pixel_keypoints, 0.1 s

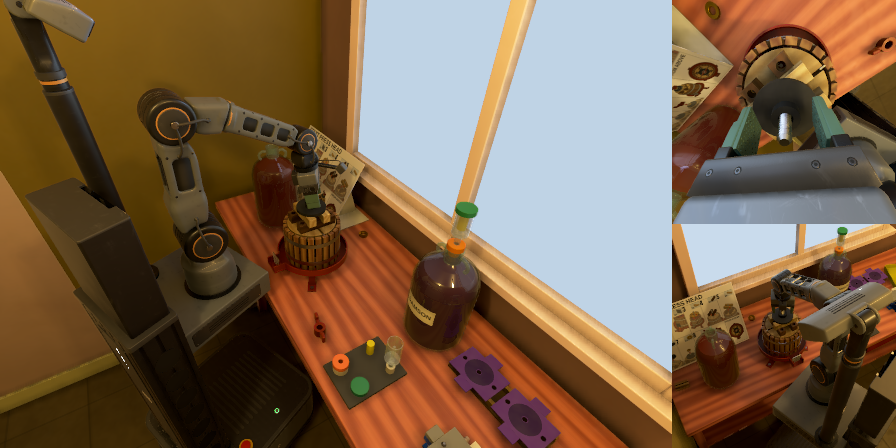R -67 -81 1071, 16 78 60, 1 61 -79, 65. Base. Camera 874, 2 -79 -61

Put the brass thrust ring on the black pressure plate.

R474395490482438491482460491 B500500500
